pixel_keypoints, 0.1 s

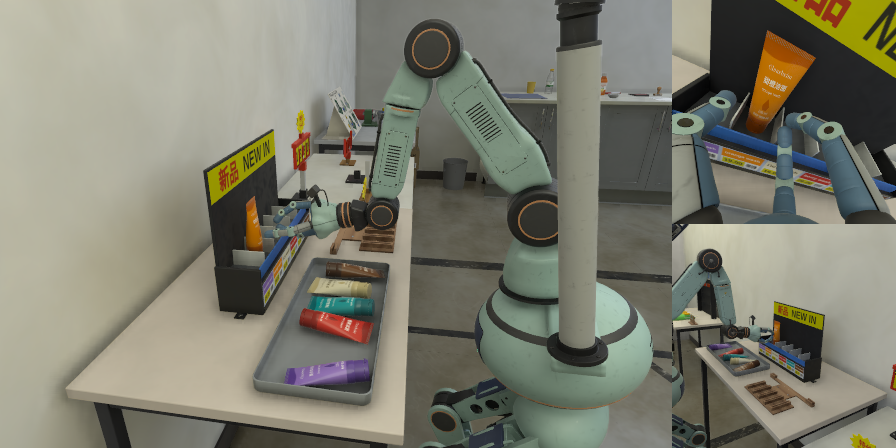R -135 1 1042, -96 13 25, 20 -32 93, 43, tips 0 -67 147, 10 5 148, -8 6 147. Base. Camera 567, -1 -92 -39

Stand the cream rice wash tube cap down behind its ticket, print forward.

R500481488451511501459500494t500501500i500500500m499499500 B500500500
